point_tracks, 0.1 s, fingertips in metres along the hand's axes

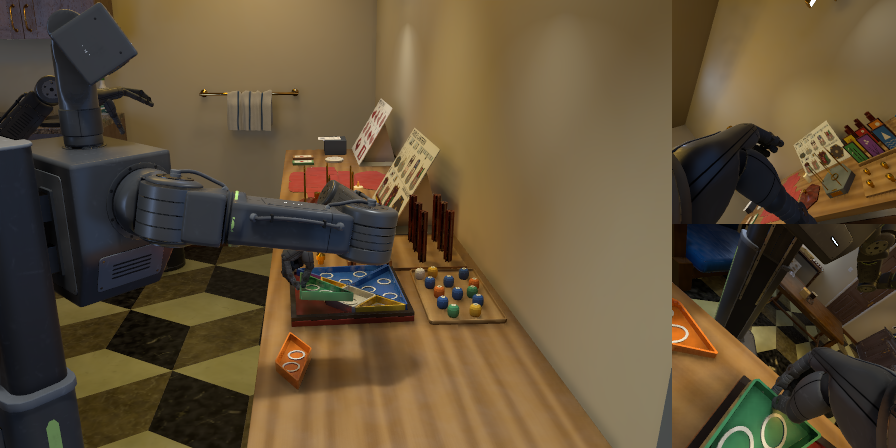R -78 129 1301, 7 95 31, -100 8 -2, 0, tips 12 33 104, 20 43 105, 4 43 104, -8 35 47, -18 34 43. L -506 -271 1521, 57 63 52, -67 73 -15, 81, tips 13 10 103, 18 -89 104, 3 -90 105, -11 -90 102, -24 -88 86. Base. Camera 606, 0 -95 -31
0: (293.7, 230.4, 1.264)
1: (303.5, 282.4, 1.301)
2: (294.3, 283.2, 1.301)
3 thumb: (0.012, 0.033, 0.104)
4 index: (0.020, 0.043, 0.105)
5 middle: (0.004, 0.043, 0.104)
6 ring: (-0.008, 0.035, 0.047)
7 little: (-0.018, 0.034, 0.043)
10: (98.0, 80.0, 1.458)
11: (120.6, 129.9, 1.514)
12: (149.1, 101.9, 1.528)
13 thumb: (0.013, 0.010, 0.103)
14 index: (0.018, -0.089, 0.104)
15 middle: (0.003, -0.090, 0.105)
16 ring: (-0.011, -0.090, 0.102)
17 little: (-0.024, -0.088, 0.086)
base: (0.000, 0.000, 0.000)

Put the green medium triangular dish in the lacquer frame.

0: (290.7, 232.0, 1.271)
1: (300.6, 283.4, 1.309)
2: (291.4, 284.3, 1.308)
3 thumb: (0.016, 0.063, 0.087)
4 index: (0.016, 0.028, 0.097)
5 middle: (0.004, 0.031, 0.097)
10: (98.0, 80.0, 1.458)
11: (120.6, 129.8, 1.513)
12: (149.1, 101.9, 1.528)
